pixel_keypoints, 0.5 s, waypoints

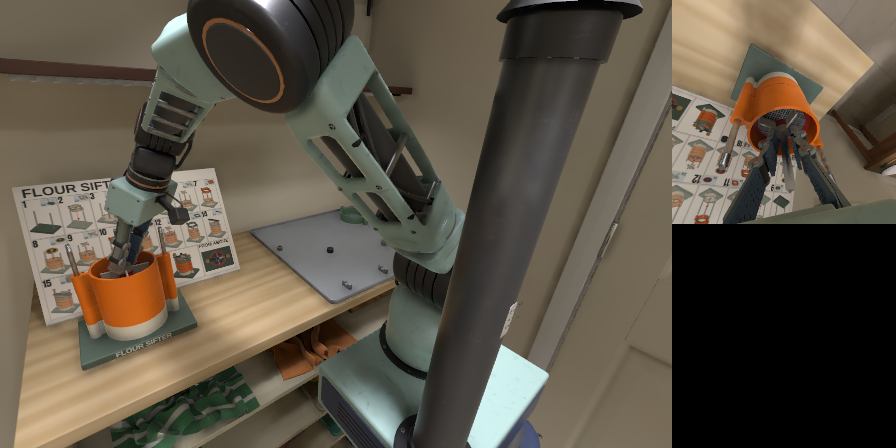R -410 68 605, -49 77 40, -12 40 -91, 21. Base. Camera 499, 6 -91 -40

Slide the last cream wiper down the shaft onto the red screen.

R305477502300540510279561490 B501501500
